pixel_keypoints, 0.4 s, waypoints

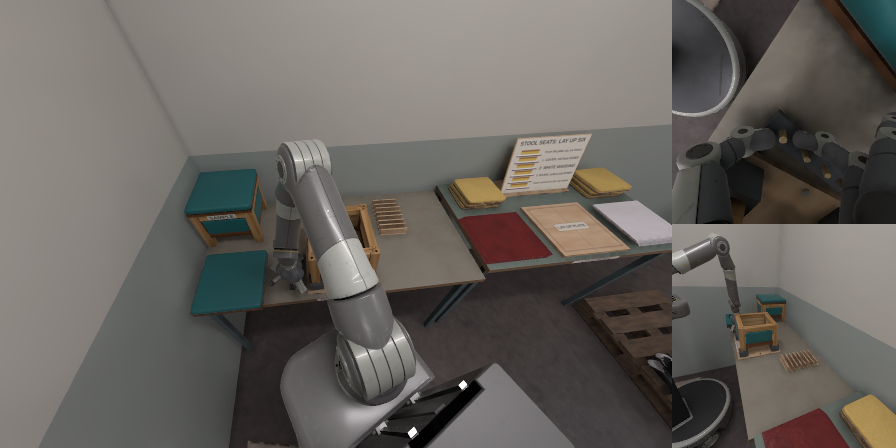R -186 260 1031, -4 62 78, -67 -60 44, 20, tips 0 -23 157, 30 123 158, 0 21 160, -30 125 157. Base. Head -32 49. Camera 969, 0 -66 -75

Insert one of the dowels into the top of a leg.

R454567500459589503456583498t500505500i500502498m500493500r500500500 B500500500 E501500
